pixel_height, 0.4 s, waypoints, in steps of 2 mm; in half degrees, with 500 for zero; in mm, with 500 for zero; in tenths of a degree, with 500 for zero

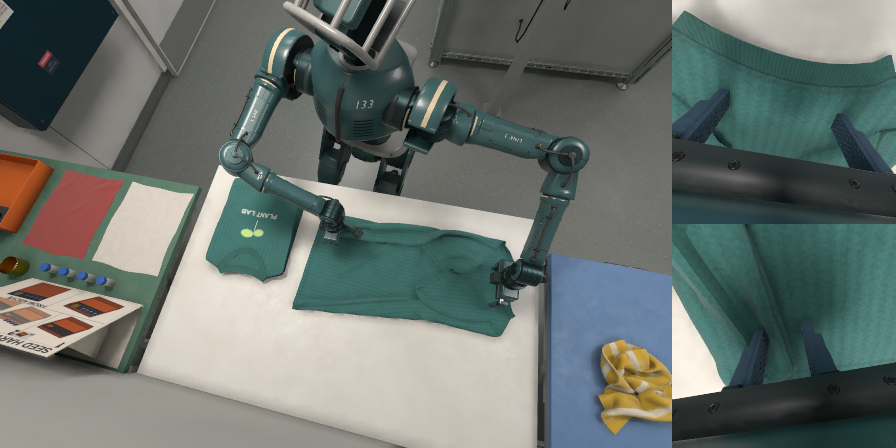R -63 1066 359, 1 100 0, -23 0 -97, 36. L 443 1071 181, -1 100 0, -23 0 -97, 110. Base. Camera 1886, -6 93 35, 100 6 0

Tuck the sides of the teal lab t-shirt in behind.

R335238410500500500514 L495285412500500500490 B500500500
